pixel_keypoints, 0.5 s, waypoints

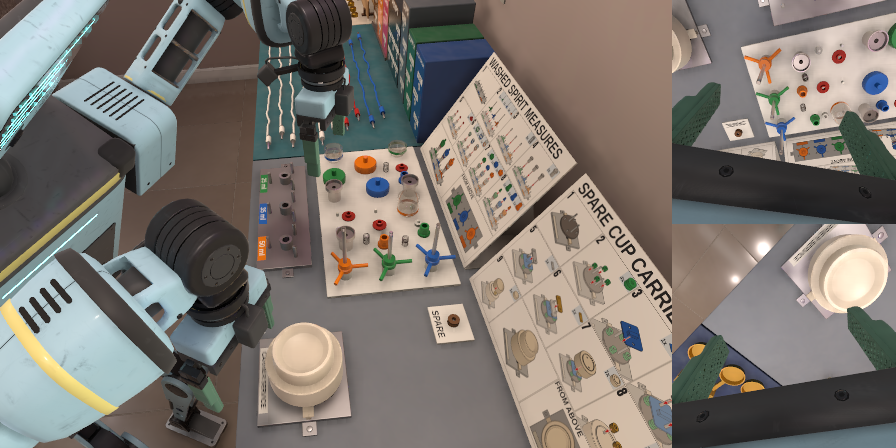R -118 166 568, 4 70 71, 41 -66 63, 110. L -15 -129 776, 4 70 71, 33 -68 65, 110. Base. Camera 755, -4 -70 -71

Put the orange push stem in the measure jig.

R385615501375769501432636501 L501385554504449522502485578 B500500500
